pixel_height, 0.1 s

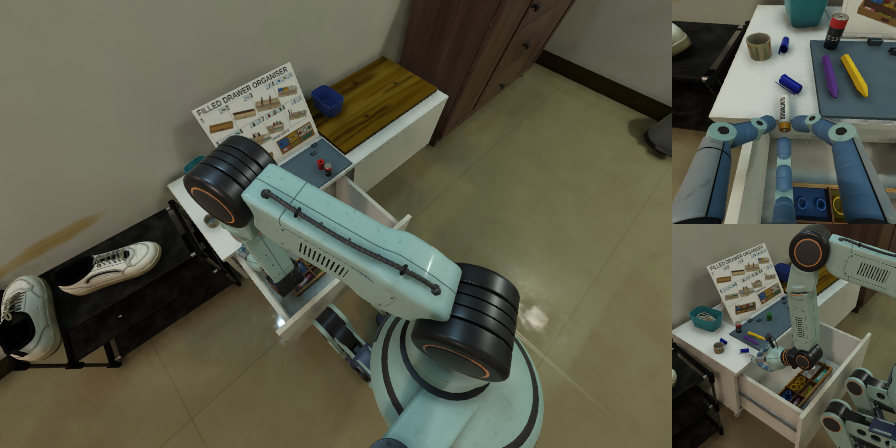R -276 788 338, -59 54 60, 81 42 42, 22, tips 0 -19 146, 16 10 146, -16 9 146. Base. Camera 1048, 0 89 47, 100 0 0

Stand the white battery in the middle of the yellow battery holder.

R249242260500498500503t500498501i502501501m498501501 B500500500
